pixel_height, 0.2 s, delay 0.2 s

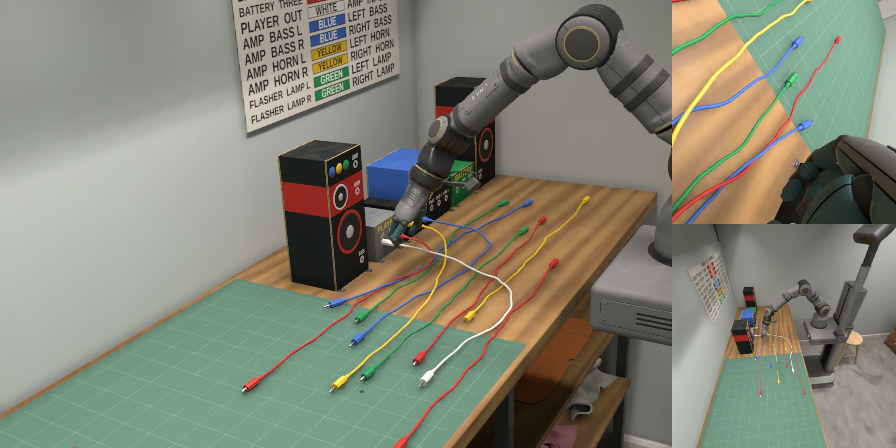R 89 586 1438, -12 91 41, -71 20 -67, 10, tips 14 23 90, 15 56 92, 6 36 63. Base. Camera 664, -3 35 93, 100 7 0

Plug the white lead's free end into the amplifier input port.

R412249086470528506501t500500500i500500500m500500499 B500500500
